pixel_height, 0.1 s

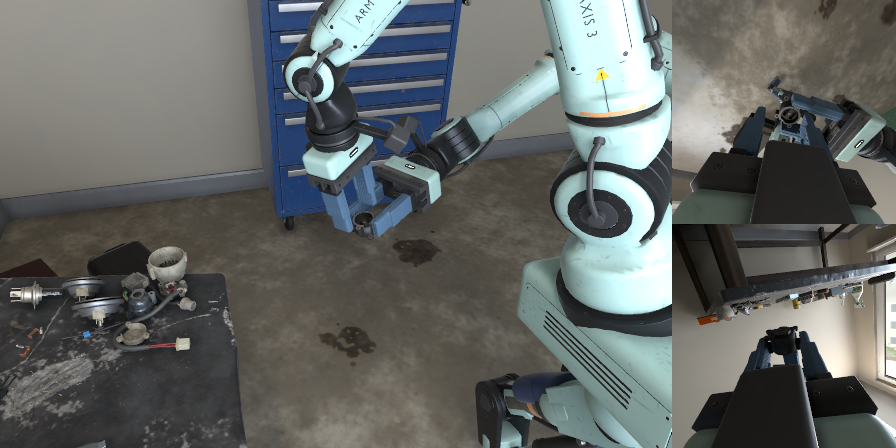R 48 436 637, -69 24 -68, 69 -6 -72, 43. L 29 410 623, 23 97 12, 58 -23 78, 51. Camera 532, 0 57 82, 100 0 0

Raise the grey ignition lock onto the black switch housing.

R368211108508496513486 L314211127495481503500
